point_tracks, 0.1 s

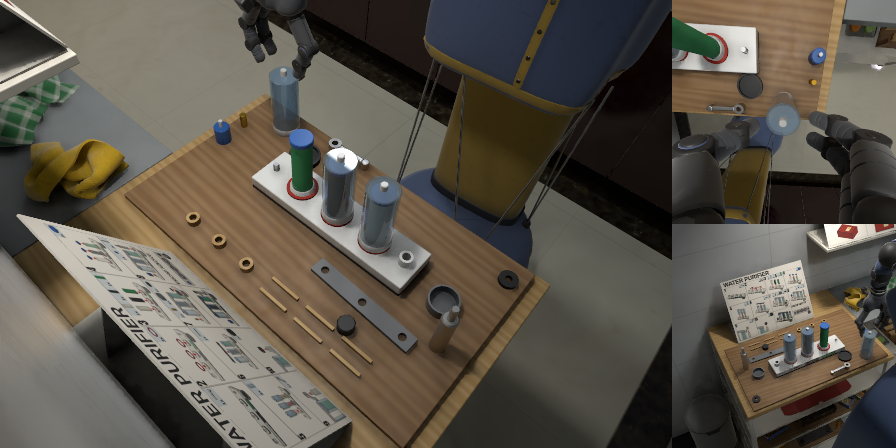R -100 -302 915, -3 58 81, -75 -56 36, 63, tips 0 -44 176, 15 42 178, -15 42 178. Camera 760, 4 -58 -82
0: (276.3, -5.3, 0.817)
1: (296.8, 67.3, 0.899)
2: (264.4, 47.4, 0.930)
3: (0.000, -0.044, 0.176)
4: (0.015, 0.042, 0.178)
5: (-0.015, 0.042, 0.178)

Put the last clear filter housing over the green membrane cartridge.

0: (278.7, 2.3, 0.828)
1: (298.4, 73.4, 0.911)
2: (266.5, 53.0, 0.941)
